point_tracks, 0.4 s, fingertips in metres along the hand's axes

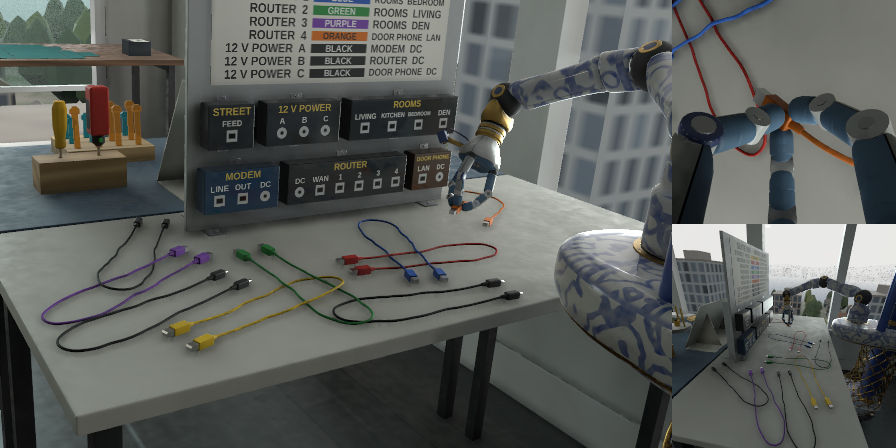R 257 -46 1594, -43 88 -20, 43 40 81, 8, tips 0 -8 144, 13 5 146, -13 6 146. Base. Camera 1315, 7 -95 -32
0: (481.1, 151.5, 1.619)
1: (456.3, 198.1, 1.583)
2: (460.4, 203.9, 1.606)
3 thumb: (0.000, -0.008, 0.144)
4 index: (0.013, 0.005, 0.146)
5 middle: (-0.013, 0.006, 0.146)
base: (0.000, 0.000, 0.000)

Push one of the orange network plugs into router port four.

0: (481.8, 144.1, 1.601)
1: (457.4, 191.9, 1.568)
2: (460.3, 196.1, 1.584)
3 thumb: (0.000, -0.004, 0.142)
4 index: (0.000, 0.001, 0.140)
5 middle: (-0.001, 0.002, 0.140)
